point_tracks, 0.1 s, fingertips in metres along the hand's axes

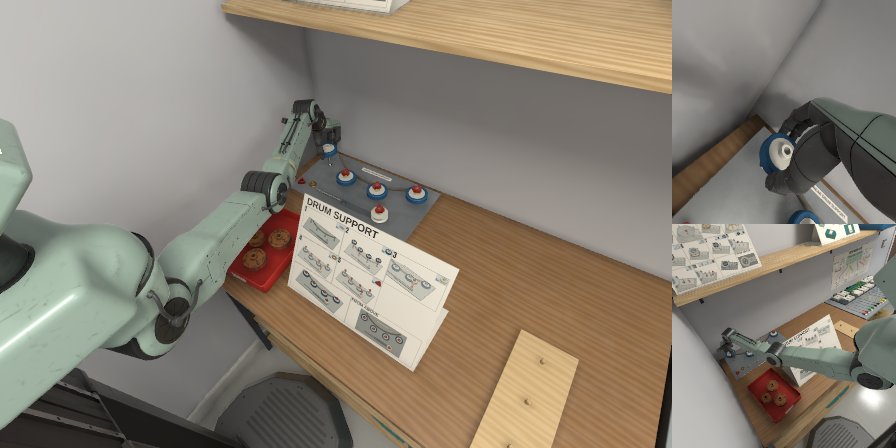R -32 -292 1267, 11 65 76, 43 -71 55, 66, tips 19 11 149, 31 97 150, 8 96 150, -14 51 68. Base. Camera 855, -10 -64 -76
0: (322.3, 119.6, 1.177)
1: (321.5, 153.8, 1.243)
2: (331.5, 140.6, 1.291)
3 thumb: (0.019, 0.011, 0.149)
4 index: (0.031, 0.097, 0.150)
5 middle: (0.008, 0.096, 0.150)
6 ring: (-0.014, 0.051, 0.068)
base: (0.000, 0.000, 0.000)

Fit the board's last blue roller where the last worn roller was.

0: (322.1, 119.5, 1.176)
1: (322.2, 152.6, 1.247)
2: (330.5, 141.7, 1.286)
3 thumb: (0.020, 0.028, 0.148)
4 index: (0.031, 0.090, 0.149)
5 middle: (0.008, 0.087, 0.149)
6 ring: (-0.013, 0.050, 0.068)
